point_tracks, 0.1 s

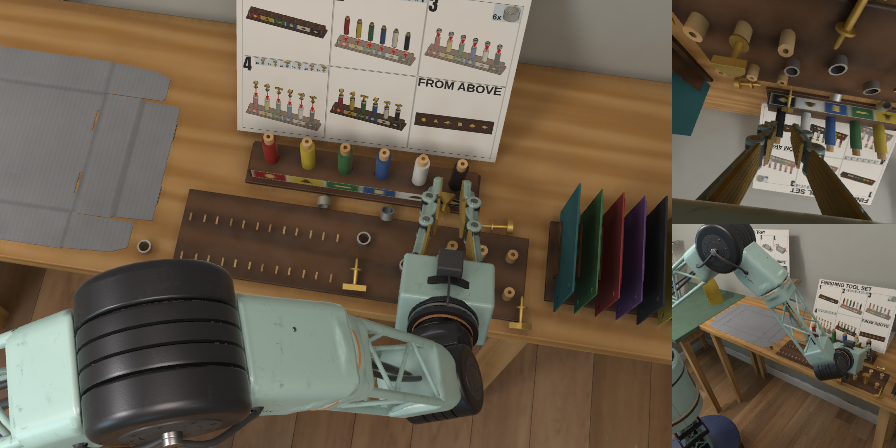R 169 -39 1276, 14 -68 72, -99 -13 7, 29. Base. Camera 1278, 0 -35 -94
0: (446.3, 253.9, 1.190)
1: (466.4, 198.2, 1.275)
2: (433.3, 194.1, 1.278)
base: (0.000, 0.000, 0.000)

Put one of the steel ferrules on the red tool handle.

0: (414.9, 254.4, 1.174)
1: (431.1, 200.5, 1.265)
2: (397.6, 199.8, 1.268)
